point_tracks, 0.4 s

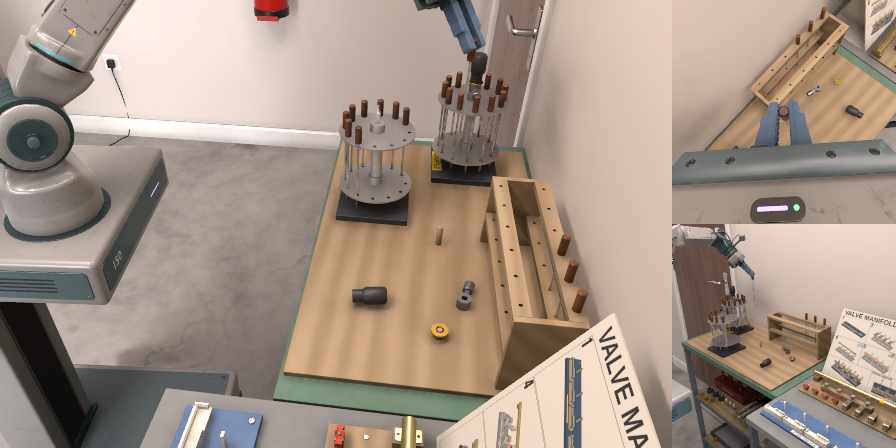R 206 -275 858, 40 91 7, -79 38 -48, 11. Camera 691, 0 -79 -61
0: (440.4, -33.5, 0.850)
1: (478.0, 39.2, 0.865)
2: (464.3, 43.8, 0.851)

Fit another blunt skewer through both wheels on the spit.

0: (405.0, -43.0, 0.917)
1: (433.0, 27.0, 0.924)
2: (423.0, 29.1, 0.917)
